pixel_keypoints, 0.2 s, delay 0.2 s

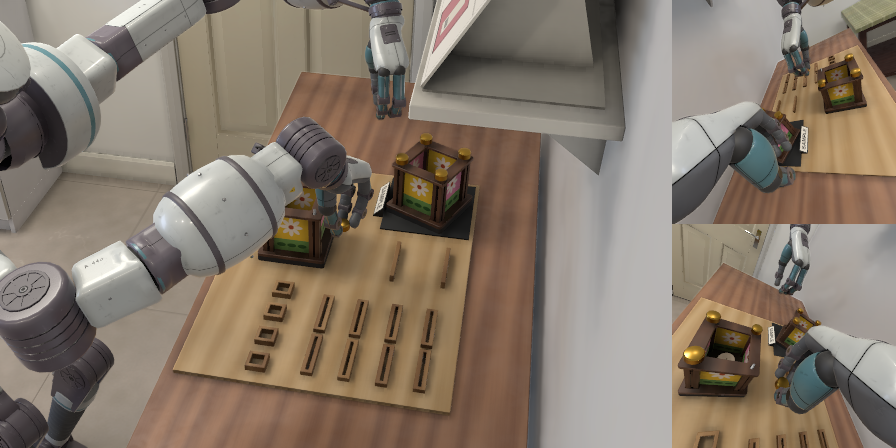R 12 -6 1579, 0 76 65, 58 -53 62, 15, tips 21 39 153, 34 75 155, 9 75 154. L 94 -240 1823, -2 79 62, -28 -60 75, 29, tips 21 -33 153, 34 -83 155, 9 -83 154. Base. Camera 1114, 0 -78 -62

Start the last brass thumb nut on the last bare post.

R478374511476463514483454507t502512497i499493498m499496499 L549239500542312499548328501t500500500i500500500m500500500 B500500500
